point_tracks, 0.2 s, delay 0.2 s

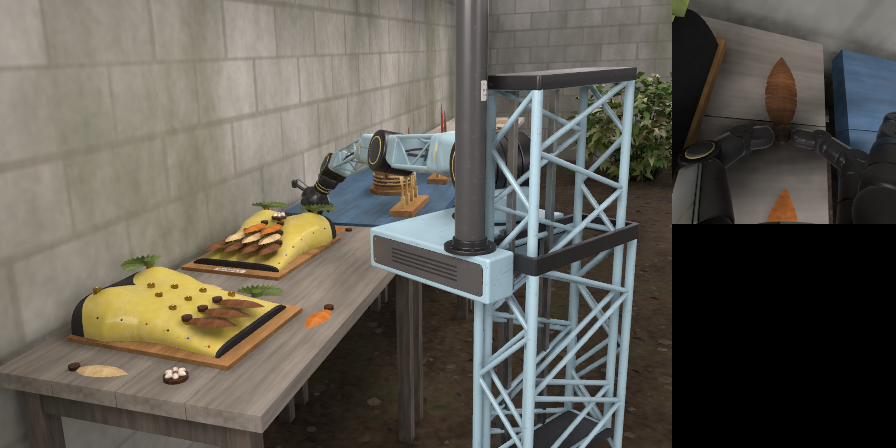R -136 5 2370, -48 71 52, 32 -41 86, 19, tips 0 -24 158, 30 125 157, 0 18 160, -30 125 157. Base. Camera 1399, -4 -97 -25
0: (312.8, 200.3, 2.308)
1: (295.4, 226.7, 2.353)
2: (299.4, 222.2, 2.387)
3: (0.000, -0.024, 0.158)
4: (0.030, 0.125, 0.157)
5: (0.000, 0.018, 0.160)
6: (-0.030, 0.125, 0.157)
base: (0.000, 0.000, 0.000)

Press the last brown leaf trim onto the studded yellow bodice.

0: (312.7, 198.0, 2.306)
1: (296.2, 223.4, 2.359)
2: (298.4, 220.9, 2.377)
3: (0.000, -0.020, 0.156)
4: (0.030, 0.123, 0.158)
5: (0.000, 0.008, 0.156)
6: (-0.030, 0.123, 0.158)
